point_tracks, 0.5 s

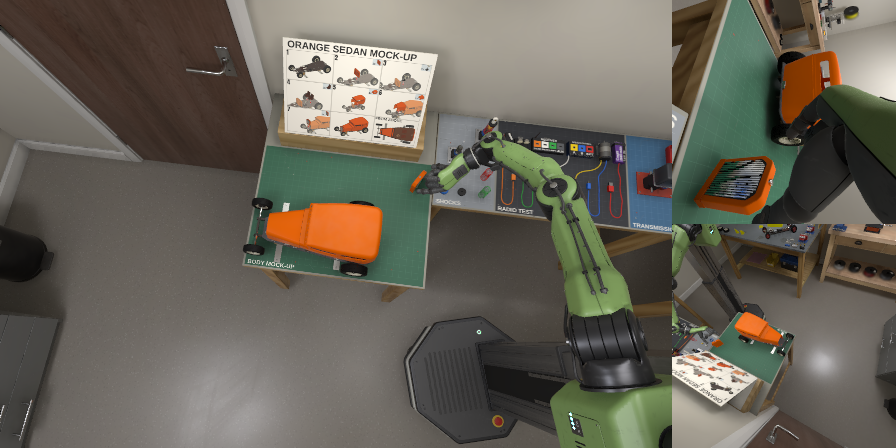R 286 -140 1348, -61 -7 79, -51 79 -33, 58, tips 15 -3 124, 15 97 126, 6 43 75, -10 40 66. Base. Camera 2220, 0 -26 -97
0: (459.1, 177.5, 1.253)
1: (432.3, 168.6, 1.361)
2: (421.2, 187.6, 1.335)
3: (0.015, -0.003, 0.124)
4: (0.015, 0.097, 0.126)
5: (0.006, 0.043, 0.075)
6: (-0.010, 0.040, 0.066)
base: (0.000, 0.000, 0.000)

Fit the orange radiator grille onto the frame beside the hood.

0: (451.0, 184.2, 1.284)
1: (428.3, 170.4, 1.389)
2: (414.7, 188.6, 1.371)
6: (-0.010, 0.040, 0.067)
